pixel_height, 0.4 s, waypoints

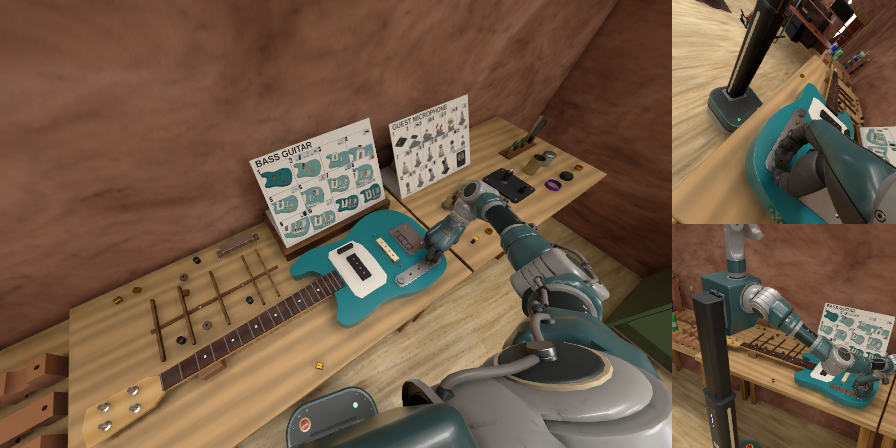R 319 696 399, -1 100 0, -79 0 -62, 16, tips 14 32 124, 24 64 125, 6 62 124, -10 40 63, -21 39 56. Base. Head -17 53. Camera 769, 0 80 60, 100 0 0

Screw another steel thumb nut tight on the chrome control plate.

R436255073500596500485t504515496i498491497m500494498r500500496l500500497 B500500500 E499500
